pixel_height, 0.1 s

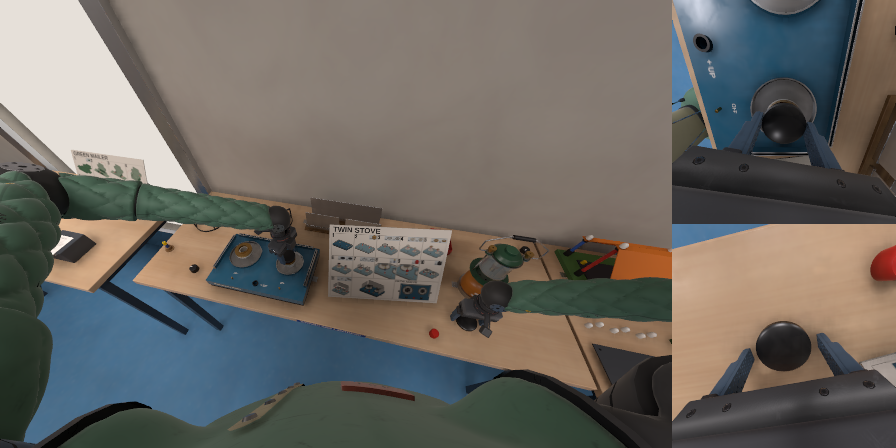R 477 846 273, 0 100 0, -98 0 18, 88. L -191 743 485, 0 100 0, 43 0 90, 57. Base. Head -4 49. Camera 859, 0 75 66, 100 0 0

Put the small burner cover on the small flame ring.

R466319013 L287255112500500501490 B500500500
